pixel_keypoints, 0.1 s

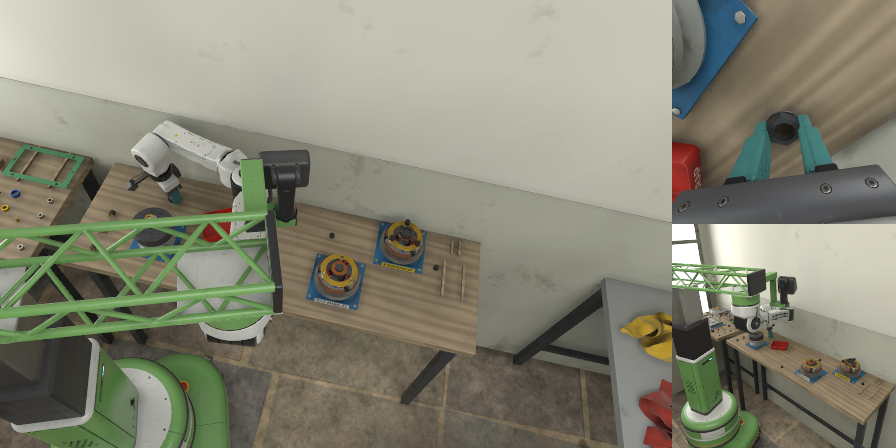R -500 -88 1534, -1 47 88, -69 -64 33, 33. Base. Camera 1313, 10 -53 -84

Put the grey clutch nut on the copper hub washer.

R333421484348461487340449484 B500500500
